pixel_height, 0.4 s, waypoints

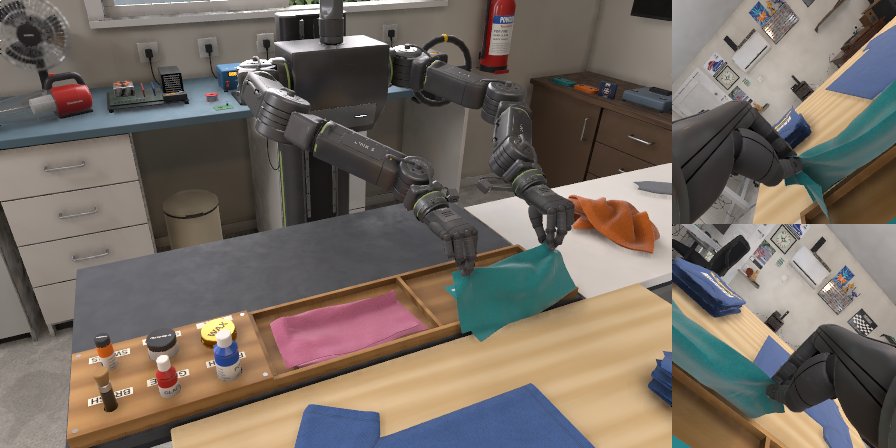R 226 506 732, 22 87 -45, 38 -50 -78, 0, tips 14 25 104, 15 37 103, 5 34 103, -9 36 47, -18 35 42. L 394 500 799, 16 86 -48, -27 50 82, 0, tips 15 -26 104, 15 -37 103, 4 -31 101, -8 -36 47, -18 -35 43. Base. Camera 618, 0 49 87, 100 1 0

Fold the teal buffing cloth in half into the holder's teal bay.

R450273073t501517494i502493497m499495496r500500500l501499501 L529253071500500500500t500481493i502508496m500502499r500501501l500501500 B500500500
